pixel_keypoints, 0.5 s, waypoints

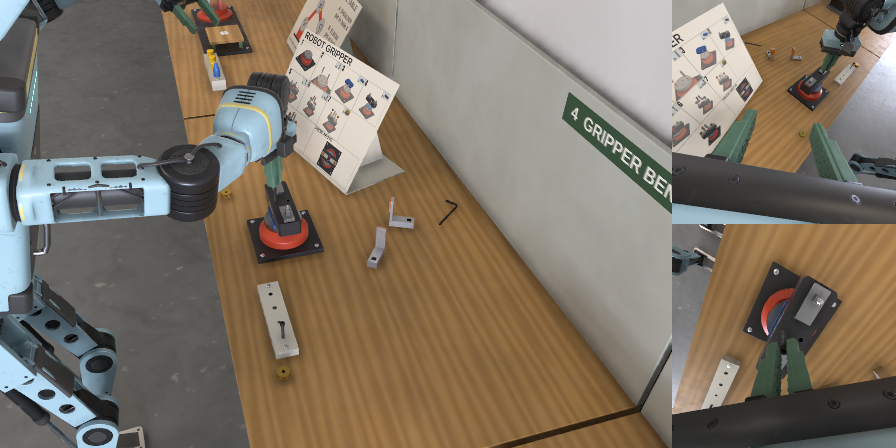R -133 -96 1349, -1 78 63, 54 -52 66, 8. L -316 -480 1499, 62 78 -6, -65 47 -59, 60. Base. Camera 938, 1 -78 -63

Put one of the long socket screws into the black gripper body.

R435363502435439504441432500 L338146500355207500380193500
